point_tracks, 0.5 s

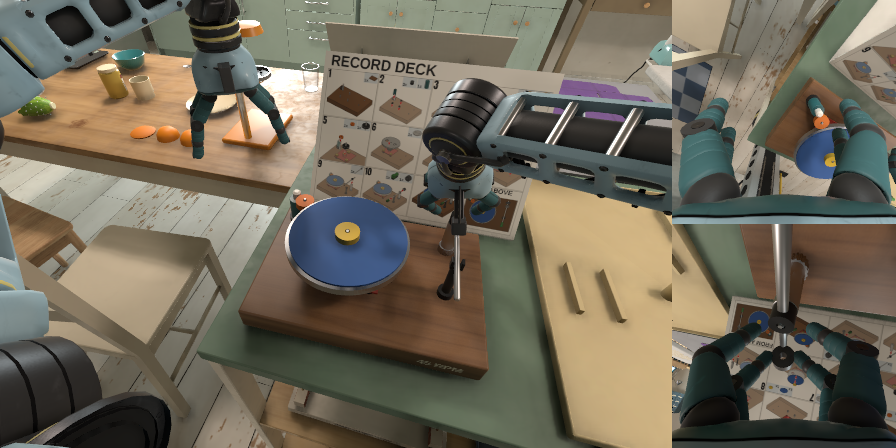R 198 -42 543, 29 28 92, -95 -2 31, 46, tips 19 -31 131, 19 31 131, -19 17 132, -19 -20 132. L -151 -137 520, 0 70 72, 95 -22 22, 112, tips 19 66 131, 19 -66 131, -19 -66 131, -19 66 131. Base. Camera 489, 0 -70 -72
0: (459.1, 166.0, 0.434)
1: (476.9, 197.6, 0.533)
2: (434.5, 197.7, 0.554)
3: (0.019, -0.031, 0.131)
4: (0.019, 0.031, 0.131)
5: (-0.019, 0.017, 0.132)
6: (-0.019, -0.020, 0.132)
10: (220.6, 55.3, 0.434)
11: (280.5, 129.5, 0.535)
12: (195.7, 143.1, 0.506)
13: (0.019, 0.066, 0.131)
14: (0.019, -0.066, 0.131)
15: (-0.019, -0.066, 0.131)
16: (-0.019, 0.066, 0.131)
base: (0.000, 0.000, 0.000)

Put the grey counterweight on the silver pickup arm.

0: (458.5, 175.4, 0.435)
1: (476.9, 204.6, 0.534)
2: (434.3, 204.2, 0.555)
4: (0.019, 0.031, 0.130)
5: (-0.019, 0.005, 0.128)
6: (-0.019, -0.007, 0.128)
10: (220.7, 55.3, 0.434)
11: (280.6, 129.5, 0.534)
12: (195.8, 143.1, 0.506)
14: (0.019, -0.067, 0.131)
15: (-0.019, -0.065, 0.131)
